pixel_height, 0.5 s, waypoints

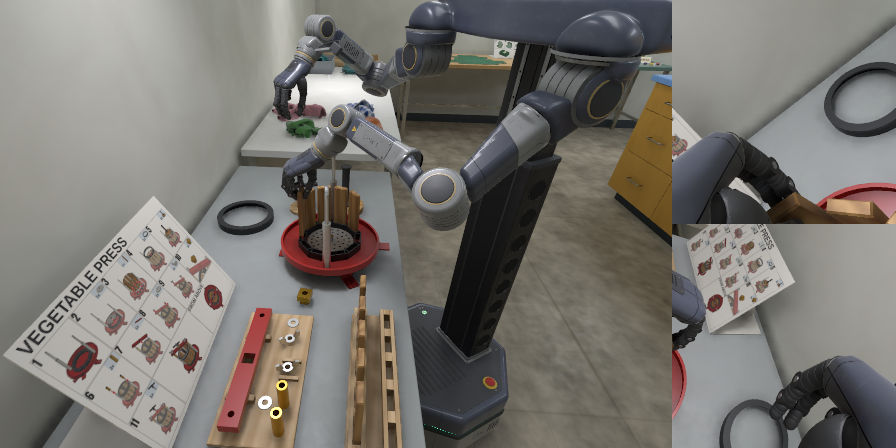R -118 305 1034, 0 100 0, -75 0 -66, 27, tips 15 26 125, 24 68 126, 6 68 125, -10 41 66, -21 39 60. L -88 462 839, -3 100 3, 100 3 -9, 7, tips 15 -35 124, 23 -56 126, 6 -57 125, -10 -43 56, -22 -42 51. Base. Camera 666, 1 55 83, 100 -1 0

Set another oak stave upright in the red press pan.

R292112361500500500501t500500500m500500500r500500500l501500499 L299197191500500500493t503480493i498513495m499508496r500500500l500500500 B500500500
